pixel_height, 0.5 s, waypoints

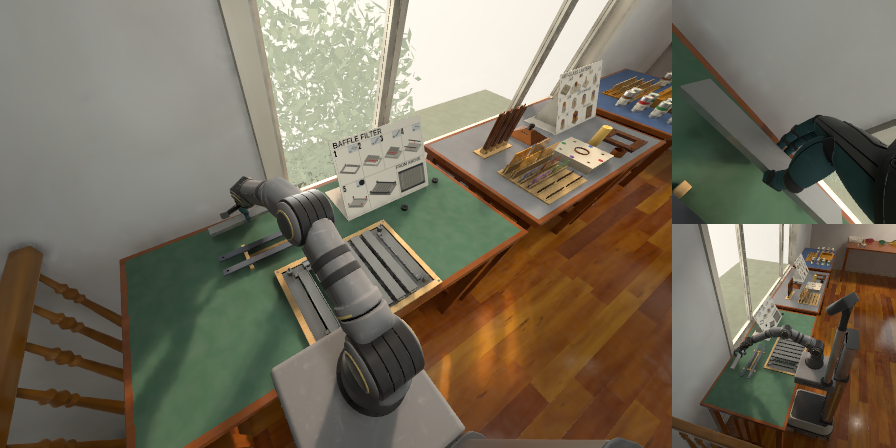R -317 654 601, 0 100 0, -54 0 84, 30, tips 13 17 104, 18 59 106, 4 60 105. Base. Camera 741, 0 76 65, 100 0 0

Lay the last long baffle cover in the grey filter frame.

R257215166499443500486t500511498i500493499m500496499
